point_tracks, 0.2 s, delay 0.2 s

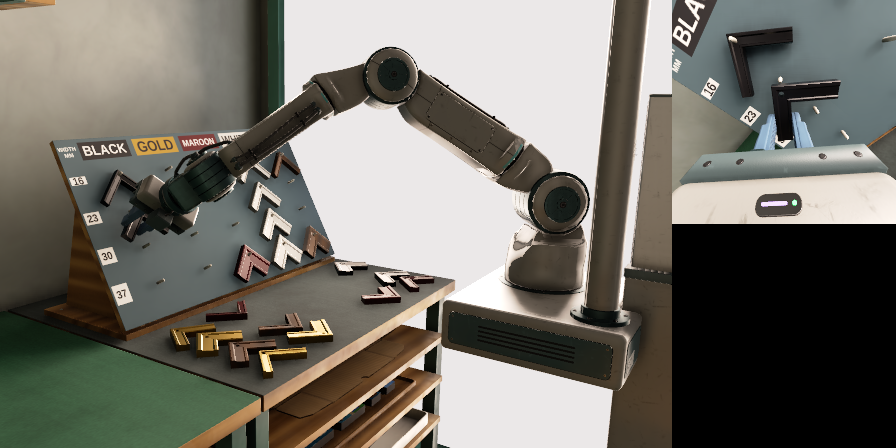R -379 0 1204, -75 36 56, 66 53 53, 22. Camera 449, 1 -98 -20
0: (172.3, 199.0, 1.137)
1: (124.7, 217.1, 1.193)
2: (143.0, 229.0, 1.215)

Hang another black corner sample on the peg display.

0: (172.6, 197.3, 1.140)
1: (130.0, 218.6, 1.203)
2: (138.7, 224.3, 1.213)
